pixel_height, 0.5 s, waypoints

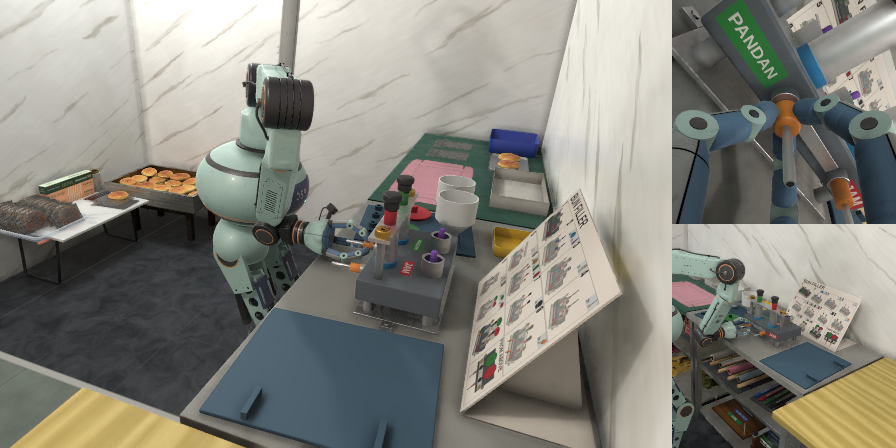R 96 488 972, 94 -1 -33, -29 -49 -82, 12, tips 0 -13 145, 14 8 145, -12 7 146. Base. Camera 543, 2 41 91, 100 -5 0

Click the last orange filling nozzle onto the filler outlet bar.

R373246055501501501510t500524484i467481474m532482474 B500500500
